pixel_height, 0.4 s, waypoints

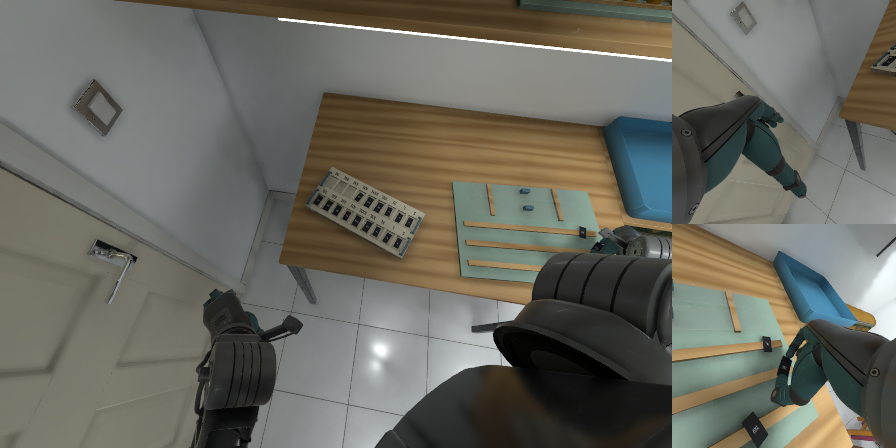R 701 704 238, 1 100 0, 76 -1 64, 18, tips 17 25 106, 17 72 107, 7 44 64, -10 42 57. L -181 577 54, 0 100 0, 71 0 -71, 96, tips 15 12 123, 21 -106 124, 4 -106 125, -13 -107 122. Base. Head -45 66. Camera 756, 0 91 41, 100 0 0

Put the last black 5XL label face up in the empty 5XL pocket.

R557247066500438501485t500504499i500496499m500501498r500500500 L245316179 B500500500 E501500
